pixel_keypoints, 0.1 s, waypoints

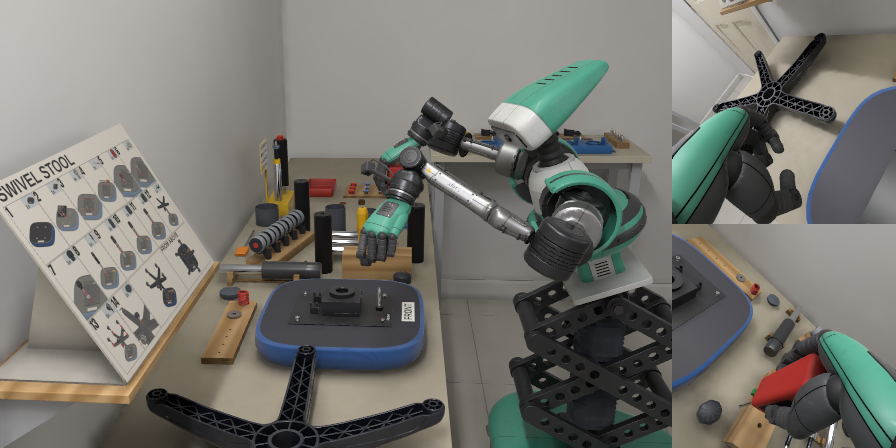R 153 -88 1831, 2 95 31, -100 3 -3, 35, tips 14 21 124, 21 72 125, 4 72 126, -12 71 122, -28 68 109. L 78 83 1444, -5 94 34, 59 -25 77, 11, tips 18 -29 106, 17 -65 108, 7 -43 74, -10 -40 66, -21 -39 59. Base. Camera 777, -2 -95 -32

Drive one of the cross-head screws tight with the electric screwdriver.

R559378499566447499550447499t502546479i499473491m501484495r500492498l500500500 L540476500540557498534563501t500499501i500500500m499500499r500500500l500500499 B520612499
